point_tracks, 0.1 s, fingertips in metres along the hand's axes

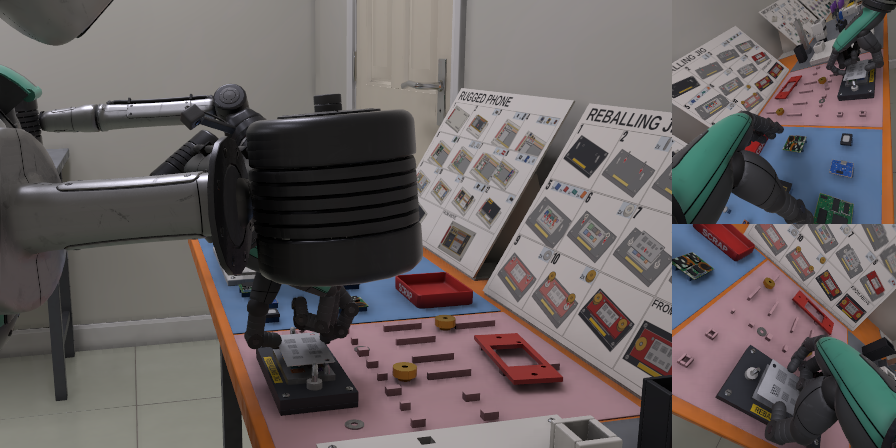R -37 131 833, 0 98 22, 97 -5 24, 25, tips 17 20 106, 16 75 107, 6 44 67, -10 41 60, -22 40 55. L -66 13 1099, 7 99 -8, -79 11 60, 96, tips 15 12 123, 21 -106 124, 4 -106 125, -13 -107 122, -28 -104 102. Base. Camera 335, 0 -98 -21
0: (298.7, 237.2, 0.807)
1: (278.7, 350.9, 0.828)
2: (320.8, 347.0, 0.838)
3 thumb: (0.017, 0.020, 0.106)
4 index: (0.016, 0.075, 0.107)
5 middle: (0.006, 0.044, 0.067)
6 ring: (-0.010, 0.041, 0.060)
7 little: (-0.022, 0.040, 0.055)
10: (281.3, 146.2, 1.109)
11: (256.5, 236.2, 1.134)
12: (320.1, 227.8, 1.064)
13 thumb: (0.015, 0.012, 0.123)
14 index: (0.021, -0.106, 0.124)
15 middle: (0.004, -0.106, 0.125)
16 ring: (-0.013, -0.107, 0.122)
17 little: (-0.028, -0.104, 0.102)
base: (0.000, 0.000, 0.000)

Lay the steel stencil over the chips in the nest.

0: (299.0, 237.7, 0.808)
1: (285.9, 350.8, 0.830)
2: (314.0, 348.2, 0.837)
3 thumb: (0.016, 0.022, 0.106)
4 index: (0.017, 0.071, 0.106)
7 little: (-0.021, 0.040, 0.055)
10: (281.1, 146.3, 1.109)
11: (256.3, 236.3, 1.134)
12: (319.9, 227.9, 1.064)
